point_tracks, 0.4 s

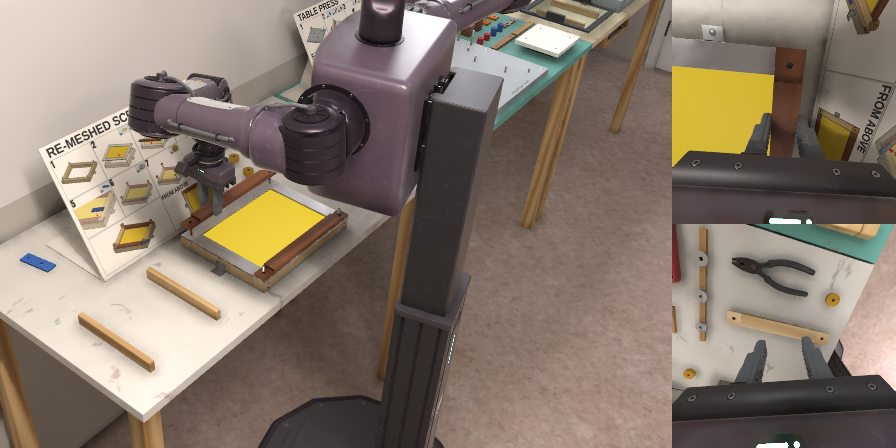R 87 -275 1958, -7 80 60, 96 22 -19, 42. L -279 -40 1759, -6 79 61, -81 -40 44, 29. Base. Camera 1131, 7 -79 -61
0: (374.8, 68.0, 1.886)
1: (358.0, 109.8, 1.964)
2: (382.2, 114.7, 1.953)
10: (208.2, 159.8, 1.686)
11: (201.9, 200.7, 1.770)
12: (218.2, 209.3, 1.749)
base: (0.000, 0.000, 0.000)

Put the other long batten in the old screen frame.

0: (374.9, 67.9, 1.886)
1: (358.1, 109.7, 1.964)
2: (382.3, 114.6, 1.952)
10: (208.2, 161.6, 1.689)
11: (206.6, 204.8, 1.767)
12: (213.4, 208.4, 1.758)
